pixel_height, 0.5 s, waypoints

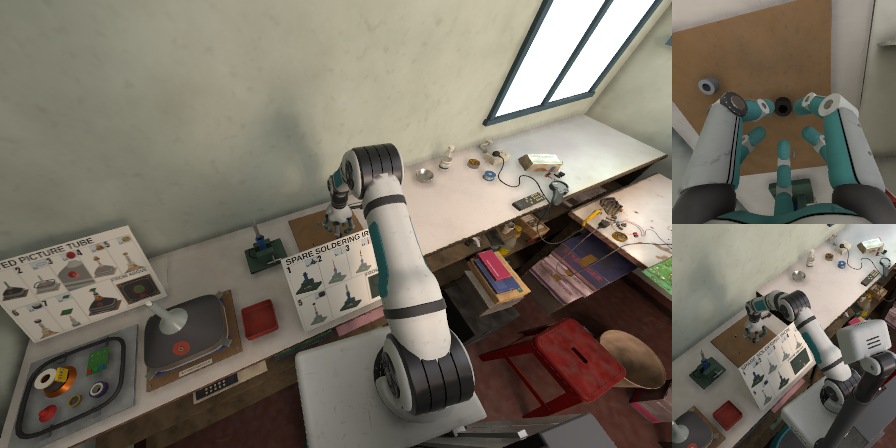R 13 866 685, 0 100 0, -67 0 -74, 49, tips 0 -32 147, 31 -10 146, 19 26 147, -19 26 146, -31 -10 147. Base. Camera 942, 0 77 63, 100 0 0

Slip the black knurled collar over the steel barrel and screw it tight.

R337234027500500500499t500500499i500500500m500500500r500500500l500500499
